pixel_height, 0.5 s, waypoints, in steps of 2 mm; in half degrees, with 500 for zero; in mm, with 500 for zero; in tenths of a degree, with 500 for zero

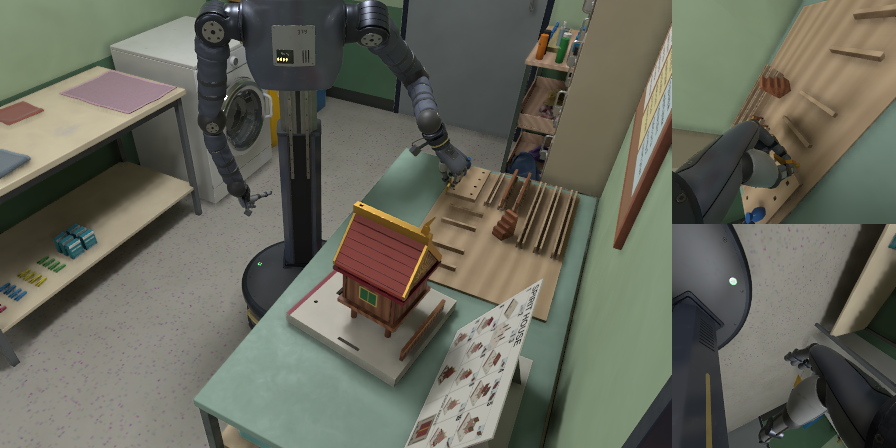R -298 1263 1754, 65 39 65, -66 71 24, 96, tips 15 -12 123, 21 106 124, 4 106 125, -13 107 122, -28 104 102. L 372 917 1369, 7 97 25, -79 -10 61, 0, tips 15 -40 125, 16 -56 126, 7 -45 63, -10 -42 56, -22 -42 51. Base. Camera 1821, 1 62 78, 100 -1 0

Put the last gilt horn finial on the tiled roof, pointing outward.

R260198279 L426206468493544522500t503487496i502512496m500501500r500500500l501501501 B500500500
